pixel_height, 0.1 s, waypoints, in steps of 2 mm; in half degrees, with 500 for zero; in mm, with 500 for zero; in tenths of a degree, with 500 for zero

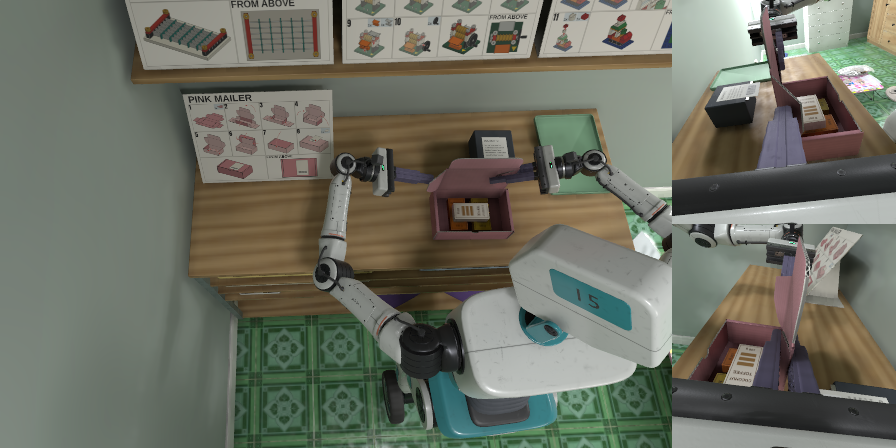R 456 1248 619, -95 31 -1, -1 0 100, 9. L 268 1248 612, 95 31 0, 0 0 -100, 0. Base. Camera 2203, 0 93 36, 100 0 0

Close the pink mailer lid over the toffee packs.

R492176475501502500491 L435183477500501500501 B500500500
